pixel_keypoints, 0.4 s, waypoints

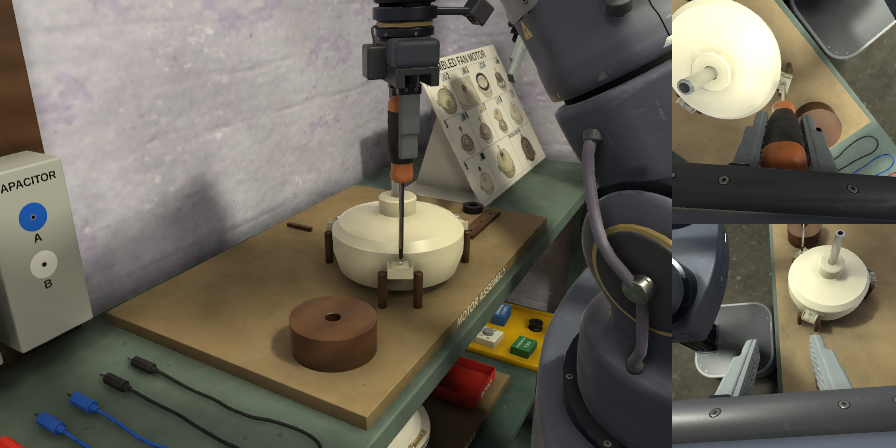R 292 -224 893, -37 89 -27, -83 -19 53, 46. L 79 -94 702, 3 93 37, 16 36 -92, 29. Base. Camera 405, -3 -93 -37

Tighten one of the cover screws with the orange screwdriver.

R716179499717276500672272500 L565219503573379529557377478 B500500500
